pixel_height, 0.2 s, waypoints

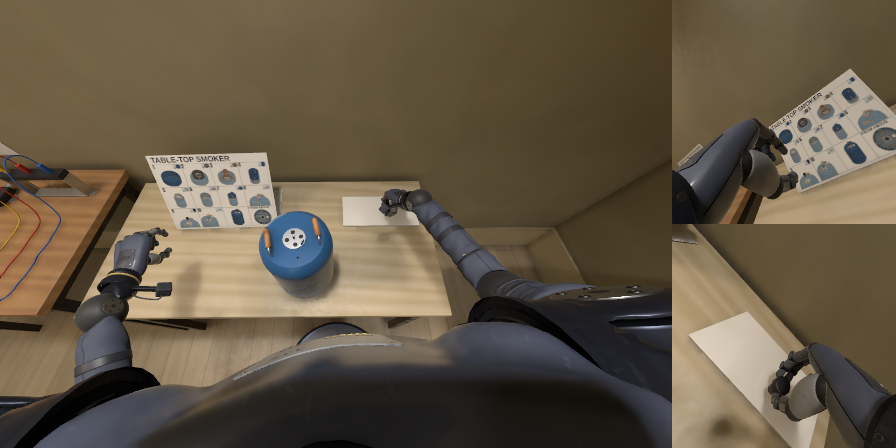R 206 739 488, 0 100 0, -26 0 97, 22, tips 15 29 124, 24 65 125, 6 66 125, -10 42 57, -22 41 51. L -471 562 265, -10 82 57, 14 58 -80, 17, tips 16 -25 124, 15 -69 125, 7 -44 74, -10 -40 65, -21 -40 59. Base. Head -10 60. Camera 823, 0 87 50, 100 0 0

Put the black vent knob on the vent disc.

R381201124500471500486t501519494i499491498m499489496r499500499l500500500 L165242261500500500499t500501500i500500500m500500500r500500500l500500500 B500500500 E501499
